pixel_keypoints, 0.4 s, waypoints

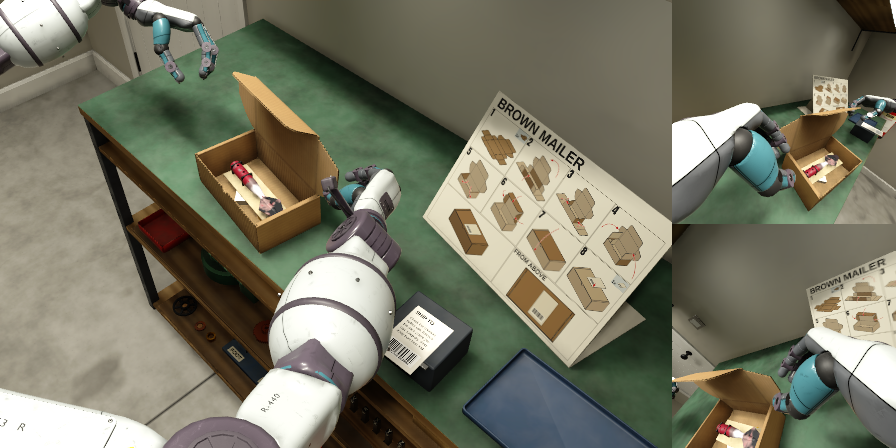R 13 -65 1195, -51 -14 85, 80 -44 41, 30, tips 21 33 153, 30 83 155, 6 84 155. L -306 -322 1427, 25 97 5, -95 26 -17, 30, tips 22 -33 153, 30 -83 154, 6 -83 154. Base. Camera 1866, -1 -68 -73

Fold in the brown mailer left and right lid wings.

R551454522501447520527428520t500500500 L363197536378272518401260526t500500500i500499500m500500500 B500500500
